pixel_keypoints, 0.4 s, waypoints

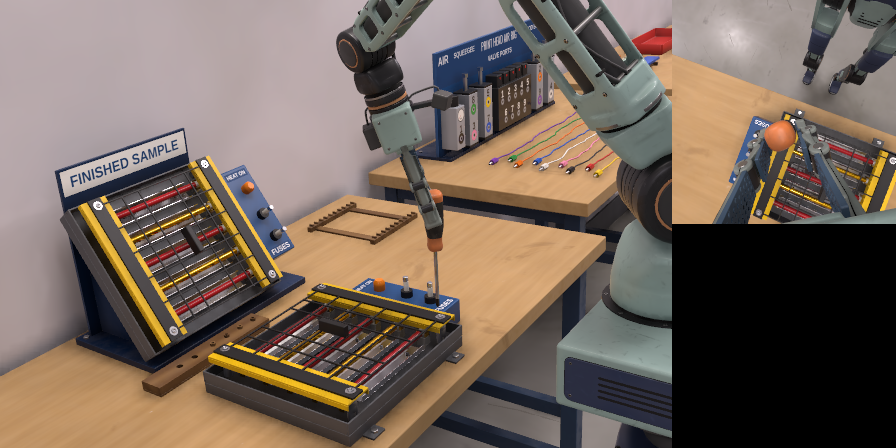R 148 -23 1313, 37 86 34, -2 37 -93, 33. Base. Camera 714, -8 -93 -36

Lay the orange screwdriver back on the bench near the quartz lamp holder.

R570340554578440542578446566 B500500500
